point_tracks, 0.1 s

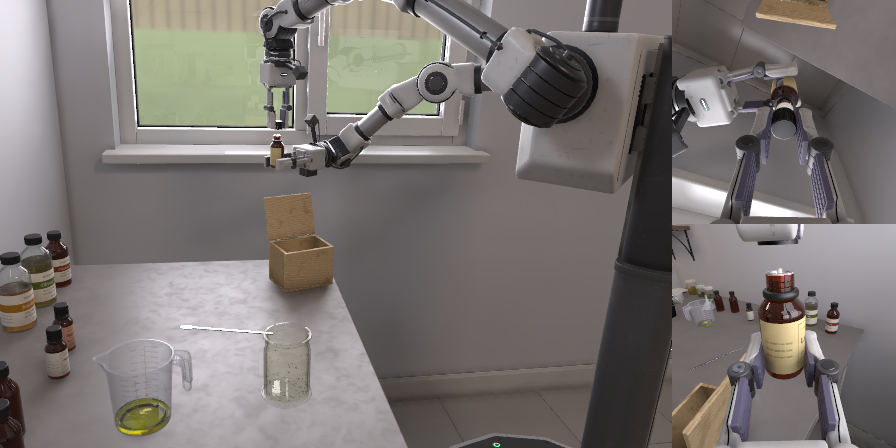R -145 -147 1404, -70 20 -68, -71 -25 66, 31. L -137 -240 1377, -4 95 31, -82 15 -55, 21. Camera 1311, 4 -95 -31
0: (311.0, 155.6, 1.486)
1: (281.2, 163.6, 1.388)
2: (267.7, 159.8, 1.421)
10: (277.1, 68.0, 1.339)
11: (269.0, 121.2, 1.366)
12: (284.5, 120.3, 1.389)

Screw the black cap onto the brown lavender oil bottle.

0: (311.0, 155.5, 1.487)
1: (277.1, 162.4, 1.398)
2: (271.7, 160.9, 1.411)
10: (277.0, 72.8, 1.342)
11: (272.9, 125.6, 1.374)
12: (280.4, 125.1, 1.385)
